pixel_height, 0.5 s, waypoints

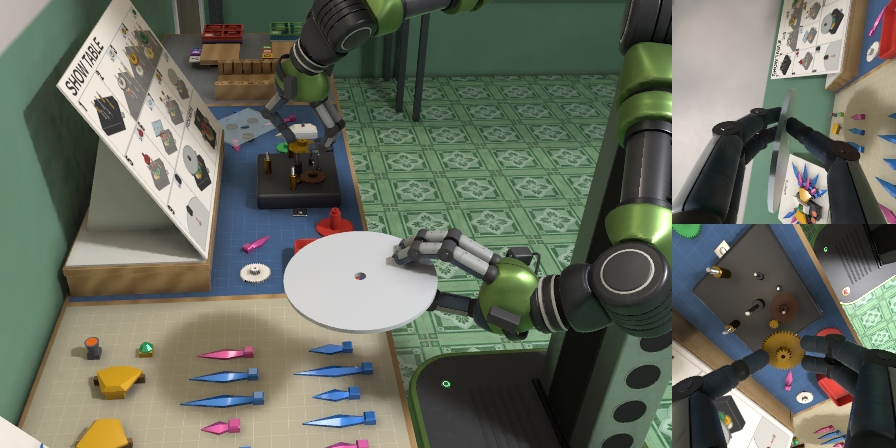R -45 517 1004, 0 100 0, 90 0 -44, 30, tips 0 -23 129, 12 24 131, -12 24 131. L 89 447 603, -91 -17 37, -16 98 7, 0, tips 0 9 144, 12 -7 146, -12 -6 146. Base. Camera 625, 1 56 83, 100 -2 0

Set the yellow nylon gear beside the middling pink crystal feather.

R278203042499480500485t500508496i500493497m500492497 L407258177500500500500t500475486i500527483m500523487 B500500500
